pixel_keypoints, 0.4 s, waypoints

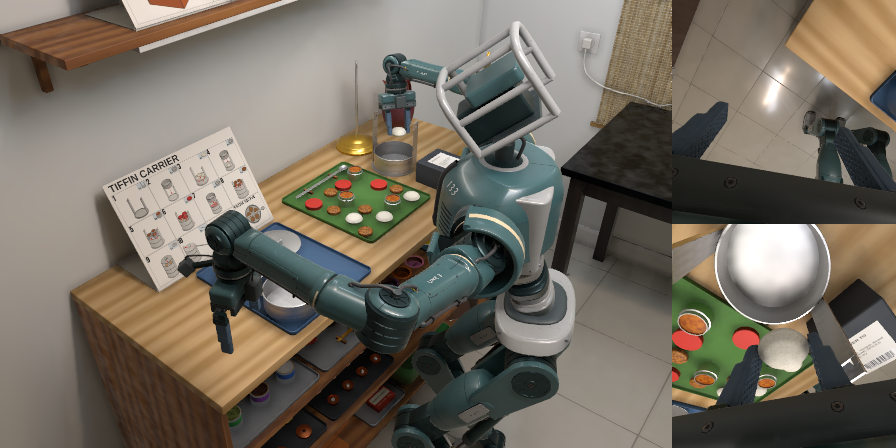R 201 -301 1999, 9 94 33, 97 -15 18, 48. L -176 186 1156, 2 82 57, 30 -55 78, 110. Base. Camera 1050, -3 -82 -57

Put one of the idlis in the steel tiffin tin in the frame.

R558330518552386518569383517 L398573500
